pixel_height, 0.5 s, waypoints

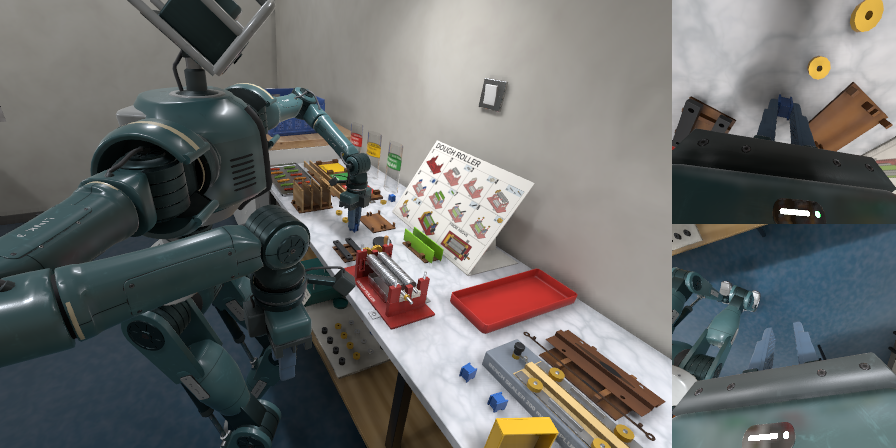R -58 423 361, 1 100 1, 41 1 -91, 27. L 85 570 1059, 1 100 0, 66 0 75, 18. Base. Camera 597, 2 48 88, 100 -4 0

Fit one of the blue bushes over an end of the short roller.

R282360174 L356193139500494500482 B500500500
